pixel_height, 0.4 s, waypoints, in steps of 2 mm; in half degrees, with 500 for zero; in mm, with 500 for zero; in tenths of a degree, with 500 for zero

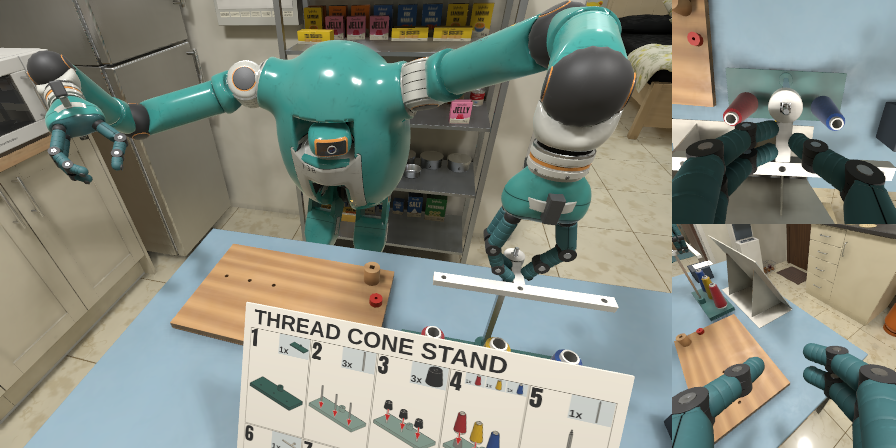R -426 282 563, 51 53 -67, -79 0 -61, 34, tips 0 -26 146, 12 25 147, -12 25 147. L 231 347 350, -2 100 -2, 97 1 -26, 8, tips 0 13 144, 12 -13 146, -12 -12 146. Base. Camera 1409, -2 60 80, 100 4 0

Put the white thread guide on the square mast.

R098166564t500500500i500500500m500500500 L518268531500500500505t500503500i500497500m500497500
